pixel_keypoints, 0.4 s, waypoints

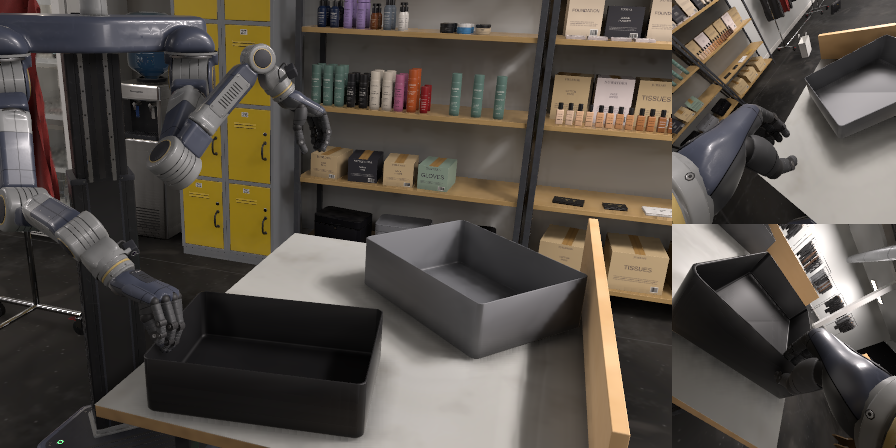R -293 205 1141, 17 98 3, 96 -16 -24, 0, tips 15 39 124, 21 52 125, 4 53 126, -13 55 122, -27 59 109. L -54 -182 1558, 9 99 15, -85 15 -51, 31, tips 15 -24 125, 21 -70 125, 4 -70 125, -12 -70 122, -28 -73 109. Camera 654, 3 -94 -33

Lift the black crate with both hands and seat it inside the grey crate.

R313569509319671509331668507t507542475i498479489m501485491r501493497l500497499 L472307500466385499488382501t500500500i500500500m500500500r500500500l500500500
